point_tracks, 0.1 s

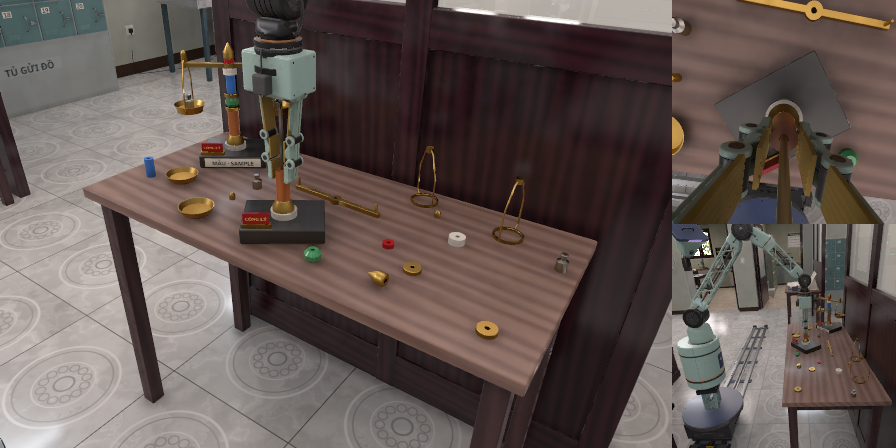R -112 -116 1113, -2 87 50, 83 29 -47, 28. Base. Camera 1365, 2 -86 -50
0: (279.7, 111.6, 1.053)
1: (272.6, 164.5, 1.124)
2: (290.7, 170.2, 1.101)
base: (0.000, 0.000, 0.000)

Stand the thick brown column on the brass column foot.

0: (279.7, 111.5, 1.053)
1: (269.5, 163.4, 1.128)
2: (294.0, 171.1, 1.097)
